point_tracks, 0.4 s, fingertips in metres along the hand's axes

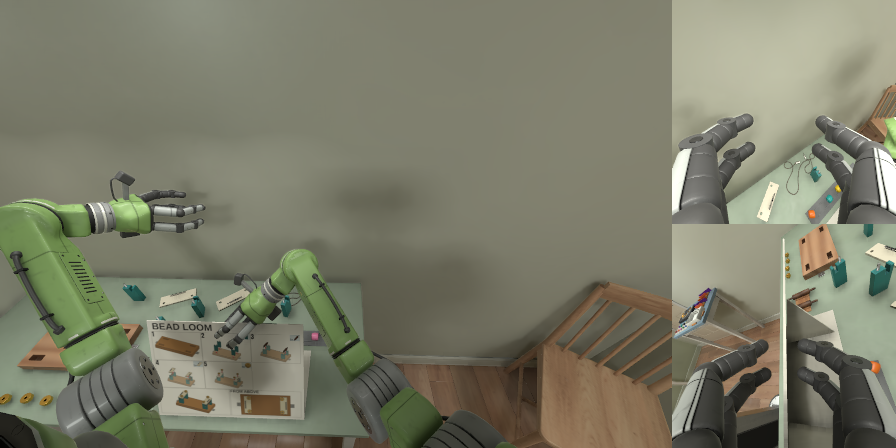R -267 272 633, -71 69 14, 1 -19 98, 32, tips 18 -24 146, 18 23 146, -18 23 146, -18 -23 146. L -361 -39 617, 56 -16 81, 79 40 -46, 69, tips 18 43 147, 18 -42 147, -18 -42 147, -18 42 147. Base. Camera 847, 0 -76 -65
0: (260.8, 300.5, 0.617)
1: (224.0, 337.8, 0.608)
2: (232.8, 325.2, 0.659)
3 thumb: (0.018, -0.024, 0.146)
4 index: (0.018, 0.023, 0.146)
5 middle: (-0.018, 0.023, 0.146)
6 ring: (-0.018, -0.023, 0.146)
10: (127.4, 213.9, 0.519)
11: (197.4, 214.3, 0.596)
12: (178.5, 200.7, 0.637)
13 thumb: (0.018, 0.043, 0.147)
14 index: (0.018, -0.042, 0.147)
15 middle: (-0.018, -0.042, 0.147)
16 ring: (-0.018, 0.042, 0.147)
base: (0.000, 0.000, 0.000)

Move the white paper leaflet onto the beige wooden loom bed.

0: (260.9, 301.0, 0.617)
1: (224.6, 337.7, 0.610)
2: (232.6, 326.1, 0.656)
3 thumb: (0.018, -0.021, 0.146)
4 index: (0.018, 0.022, 0.146)
5 middle: (-0.018, 0.022, 0.146)
6 ring: (-0.018, -0.022, 0.146)
10: (127.4, 213.9, 0.519)
11: (197.5, 214.3, 0.596)
12: (178.5, 200.7, 0.637)
14 index: (0.018, -0.043, 0.147)
15 middle: (-0.018, -0.043, 0.147)
16 ring: (-0.018, 0.043, 0.147)
